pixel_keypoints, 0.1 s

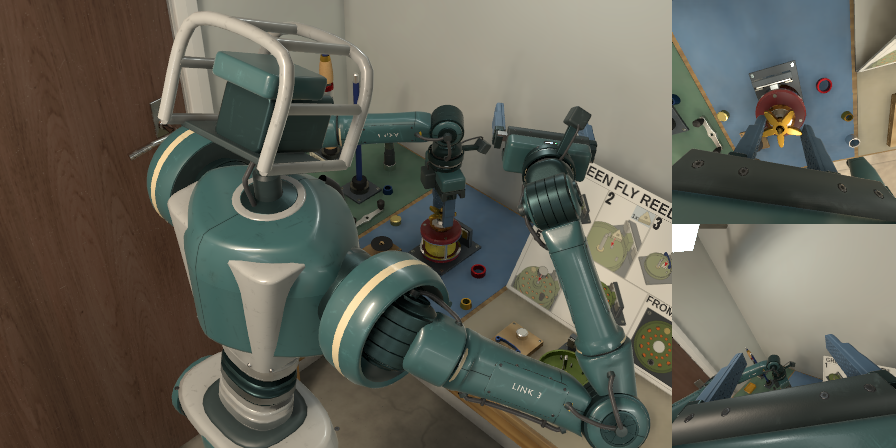R 296 -153 1357, 10 -60 80, 99 14 -2, 110. L 215 -24 1881, 3 76 65, 23 62 -75, 49. Base. Camera 1336, -4 -76 -65

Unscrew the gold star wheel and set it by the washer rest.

R708409500 L607407499611492501600466497 B500500500
